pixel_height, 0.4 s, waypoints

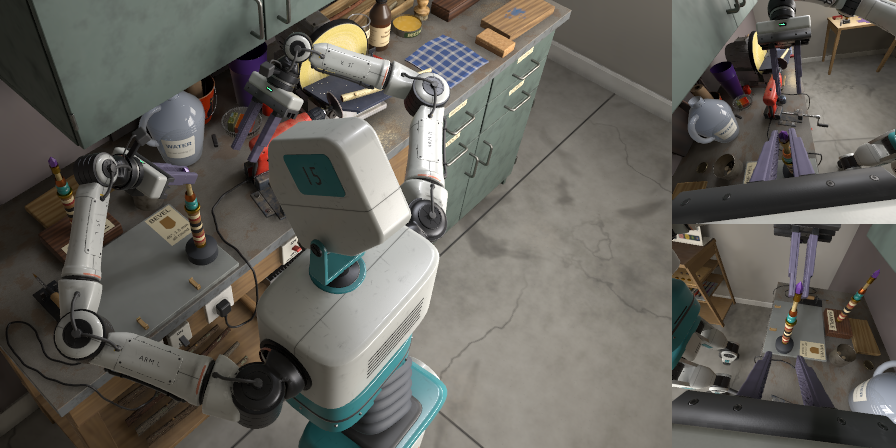R -178 1179 1161, -46 75 -48, -73 0 69, 44. L -294 1150 1057, 47 66 58, 78 0 -63, 18. Base. Camera 1436, 2 78 63, 100 -2 0

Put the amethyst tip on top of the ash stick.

R244150256500500499500 L185175283495500505482 B500500500
